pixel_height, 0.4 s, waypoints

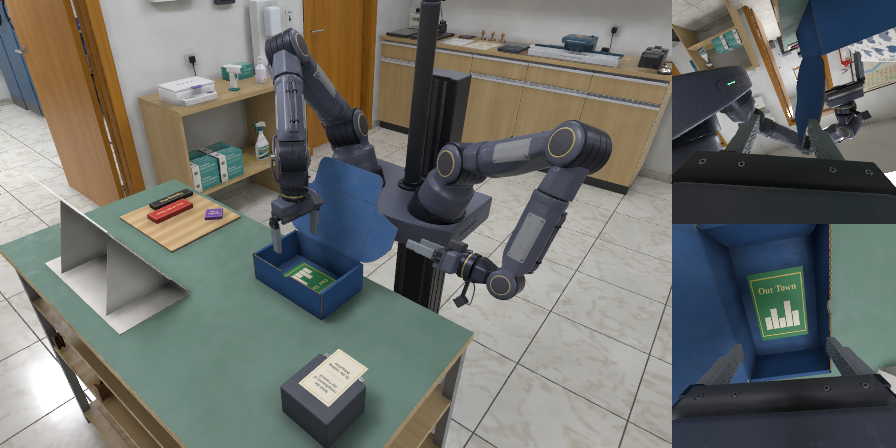R -99 639 954, -1 100 -1, -70 -1 -71, 110. L 206 630 915, -75 0 66, -59 -43 -68, 64. Base. Camera 770, 0 53 85, 100 0 0

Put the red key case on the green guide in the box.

R249213145500550500455 L417243141500500500500 B500500500
